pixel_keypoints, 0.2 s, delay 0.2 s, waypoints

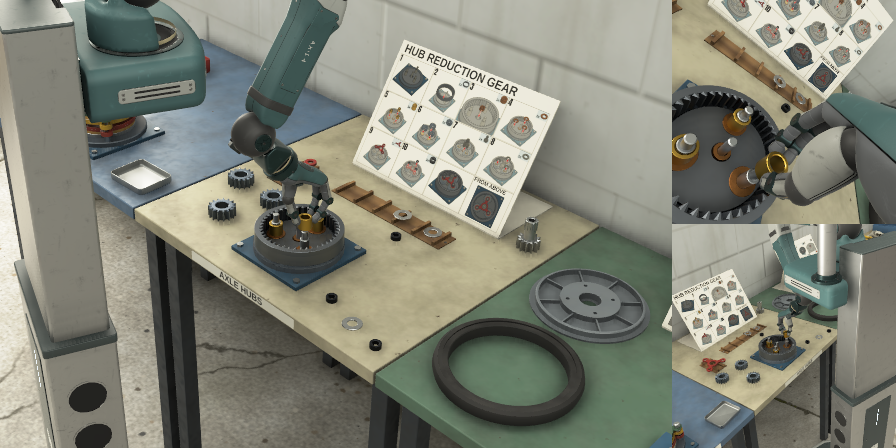R -59 -14 1829, -3 84 54, 85 -26 46, 19, tips 15 30 124, 24 65 126, 6 64 125. Base. Camera 1084, 3 -84 -54

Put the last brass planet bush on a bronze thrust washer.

R469409503462494505474490501t502516495i499492498m500494498 B500500500
